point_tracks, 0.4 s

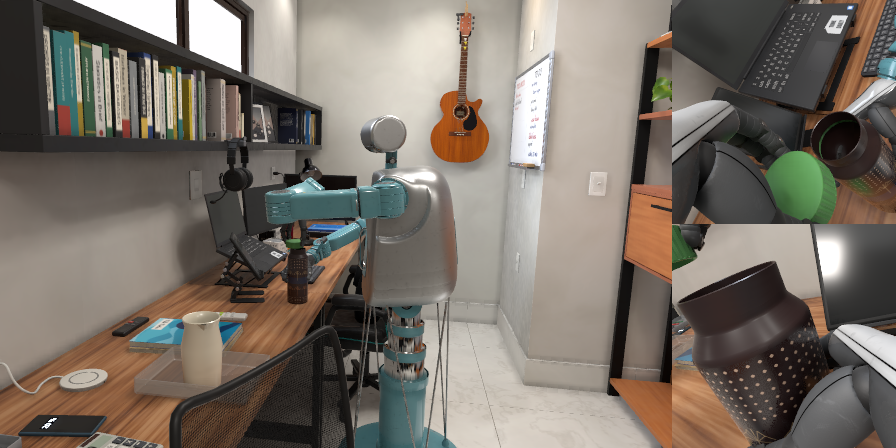R -145 204 1908, 8 60 -80, -99 0 -10, 68, tips 16 9 124, 21 96 127, 4 88 125. L -150 63 1830, -2 99 15, 72 12 -68, 59, tips 15 -8 124, 21 -82 125, 4 -82 125. Camera 1344, 2 -99 -15
0: (296.4, 256.1, 2.004)
1: (308.6, 276.5, 1.912)
2: (285.3, 276.7, 1.903)
3: (0.016, 0.009, 0.124)
4: (0.021, 0.096, 0.127)
5: (0.004, 0.088, 0.125)
10: (294.0, 207.7, 1.811)
11: (301.1, 242.0, 1.803)
12: (286.8, 238.9, 1.857)
13: (0.015, -0.008, 0.124)
14: (0.021, -0.082, 0.125)
15: (0.004, -0.082, 0.125)

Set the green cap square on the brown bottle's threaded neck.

0: (296.5, 256.0, 2.004)
1: (306.6, 276.5, 1.912)
2: (287.2, 276.6, 1.904)
3: (0.016, 0.044, 0.118)
4: (0.022, 0.084, 0.129)
5: (0.004, 0.074, 0.123)
10: (295.6, 206.9, 1.838)
11: (302.7, 239.9, 1.842)
12: (288.0, 238.2, 1.870)
13: (0.016, -0.025, 0.123)
14: (0.021, -0.070, 0.124)
15: (0.004, -0.078, 0.125)
